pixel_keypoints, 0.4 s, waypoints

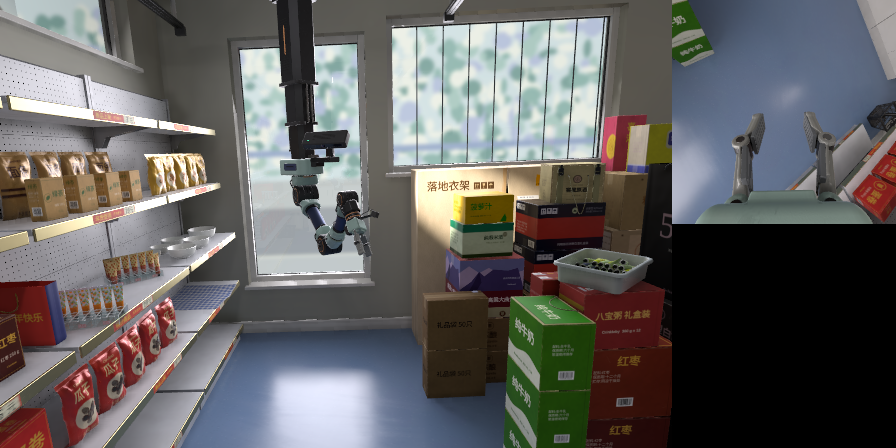R 111 108 1461, 28 89 -36, -51 -18 -84, 50. Base. Camera 1517, -4 -98 -19

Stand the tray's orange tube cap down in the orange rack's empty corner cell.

R519499500532542500523539500 B533524562
